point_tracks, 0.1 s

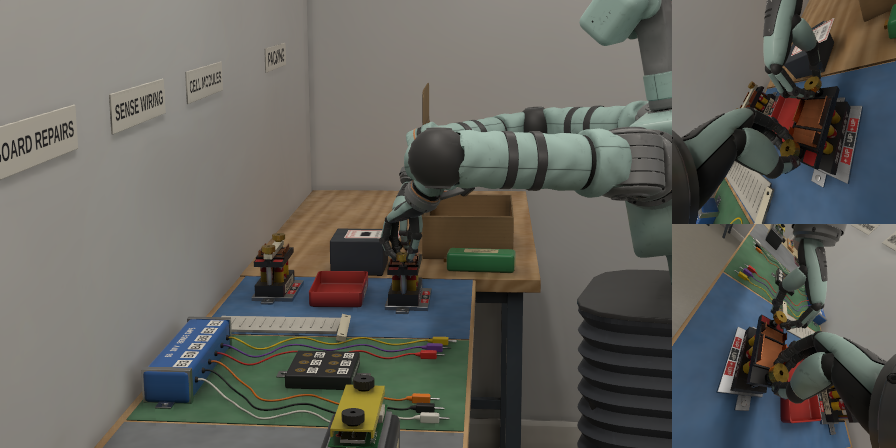R 138 36 2156, 3 98 22, -59 19 -78, 15, tips 7 27 103, 21 54 105, 5 55 104. L 124 57 2052, 2 98 20, 75 12 -65, 16, tips 12 -26 104, 20 -55 105, 4 -54 103. Base. Camera 588, -2 -98 -21
0: (405.6, 180.3, 2.130)
1: (411.4, 239.7, 2.170)
2: (401.6, 243.5, 2.143)
3: (0.007, 0.027, 0.103)
4: (0.021, 0.054, 0.105)
5: (0.005, 0.055, 0.104)
10: (401.8, 189.7, 2.028)
11: (410.4, 255.6, 2.040)
12: (394.8, 252.9, 2.064)
13: (0.012, -0.026, 0.104)
14: (0.020, -0.055, 0.105)
15: (0.004, -0.054, 0.103)
base: (0.000, 0.000, 0.000)

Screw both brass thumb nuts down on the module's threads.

0: (405.9, 179.8, 2.131)
1: (411.0, 240.5, 2.160)
2: (402.0, 241.8, 2.151)
3: (0.017, 0.042, 0.098)
4: (0.019, 0.046, 0.102)
5: (0.005, 0.048, 0.101)
10: (401.5, 189.5, 2.027)
11: (404.8, 255.2, 2.042)
12: (399.8, 252.8, 2.062)
13: (0.013, -0.039, 0.100)
14: (0.019, -0.049, 0.103)
15: (0.005, -0.049, 0.103)
